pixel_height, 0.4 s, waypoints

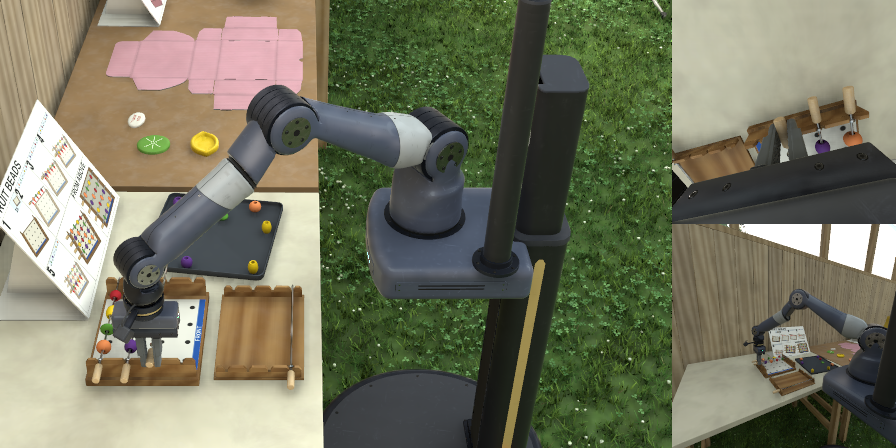R -305 1292 1306, 0 100 0, -100 0 -2, 13. Base. Camera 1376, 1 60 80, 100 -2 0

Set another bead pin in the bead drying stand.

R150361077500500500487 B500500500
